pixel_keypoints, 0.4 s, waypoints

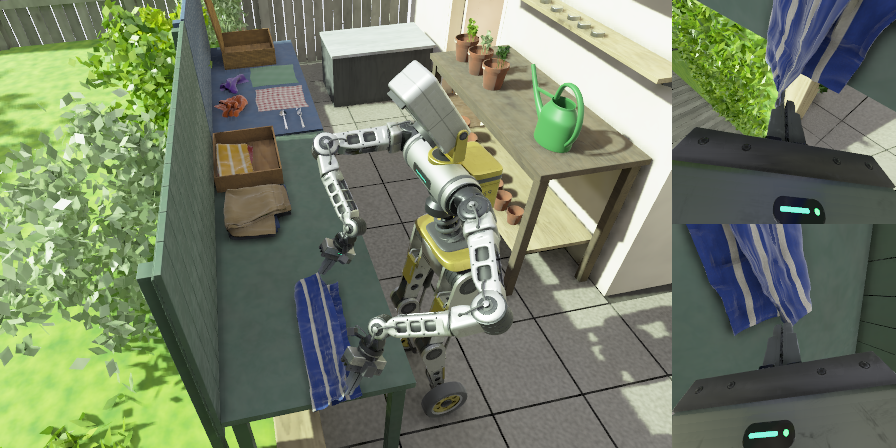R -45 159 1655, -51 71 49, -84 -27 -47, 1. L 35 457 1327, -42 88 23, 84 27 47, 2. Base. Camera 2112, -3 -75 -66

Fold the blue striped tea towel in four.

R511540514493574510491573513 L538698516520750512516749515 B500500500
